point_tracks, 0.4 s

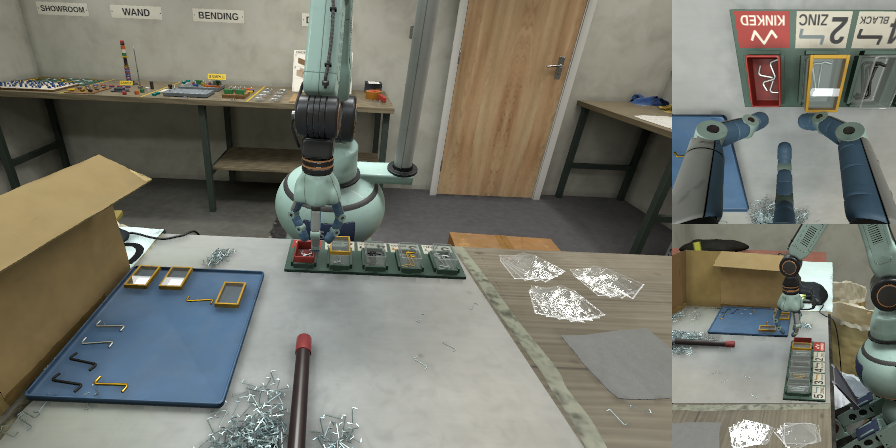R -41 32 828, -4 89 46, 86 27 -44, 38, tips 0 -29 146, 22 14 146, -22 14 146. Base. Camera 488, 4 -89 -45
0: (316.4, 184.2, 0.773)
1: (303.8, 234.3, 0.841)
2: (327.4, 242.3, 0.815)
3: (0.000, -0.029, 0.146)
4: (0.022, 0.014, 0.146)
5: (-0.022, 0.014, 0.146)
base: (0.000, 0.000, 0.000)

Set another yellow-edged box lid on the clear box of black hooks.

0: (261.0, 200.4, 0.714)
1: (246.8, 250.9, 0.787)
2: (280.9, 264.4, 0.750)
3: (0.000, -0.040, 0.146)
4: (0.034, 0.020, 0.147)
5: (-0.034, 0.021, 0.147)
